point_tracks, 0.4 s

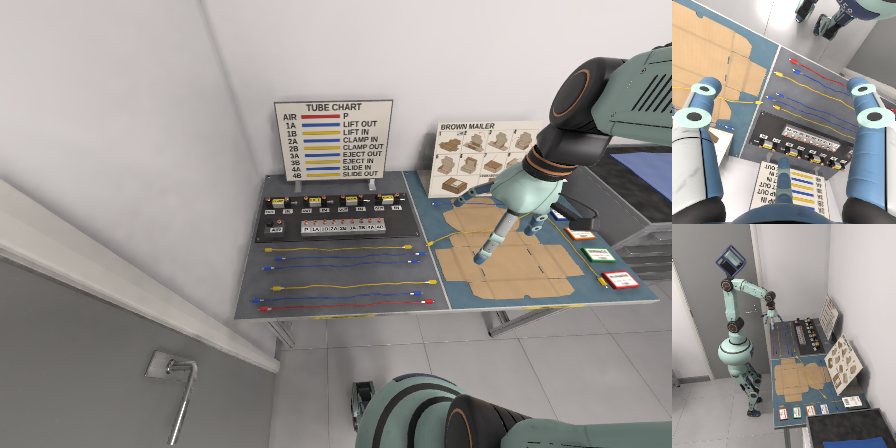R 313 9 457, 0 61 79, -100 -5 4, 142, tips 0 -82 147, 71 41 147, -71 41 147. Base. Head 4 52. Camera 710, 0 -61 -79
0: (528.4, 183.0, 0.362)
1: (529.4, 229.2, 0.454)
2: (447.9, 225.4, 0.460)
3: (0.000, -0.082, 0.147)
4: (0.071, 0.041, 0.147)
5: (-0.071, 0.041, 0.147)
base: (0.000, 0.000, 0.000)
head: (0.061, 0.909)

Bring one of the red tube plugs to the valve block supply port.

0: (528.6, 182.8, 0.362)
1: (529.3, 229.1, 0.454)
2: (447.9, 225.2, 0.460)
base: (0.001, -0.006, 0.101)
